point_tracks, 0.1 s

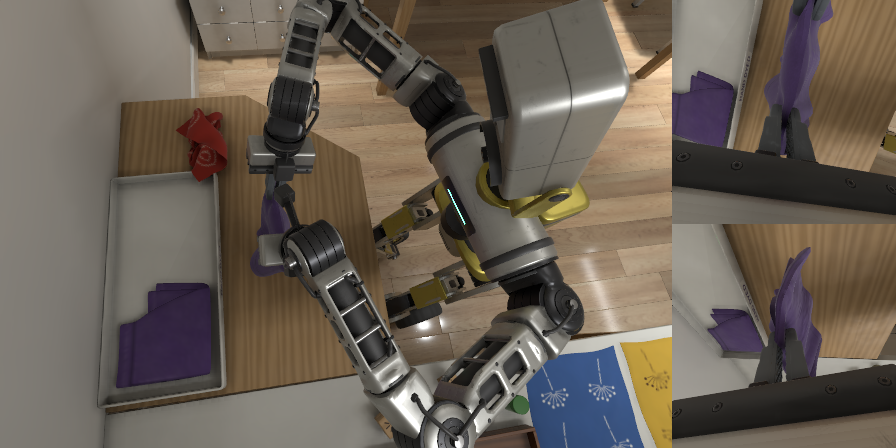R -121 -62 705, -26 60 76, 93 -5 36, 6. L -101 44 671, -36 6 93, 93 -6 36, 8. Base. Camera 1688, 8 -32 -94
0: (281.7, 143.8, 0.614)
1: (266.0, 191.4, 0.700)
2: (279.4, 191.1, 0.710)
10: (297.5, 246.9, 0.559)
11: (287.9, 245.9, 0.676)
12: (273.2, 247.1, 0.666)
base: (0.000, 0.000, 0.000)

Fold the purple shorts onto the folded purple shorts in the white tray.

0: (280.7, 145.2, 0.611)
1: (264.6, 192.8, 0.696)
2: (276.9, 192.6, 0.705)
10: (295.3, 249.5, 0.555)
11: (285.1, 248.0, 0.671)
12: (270.4, 249.2, 0.661)
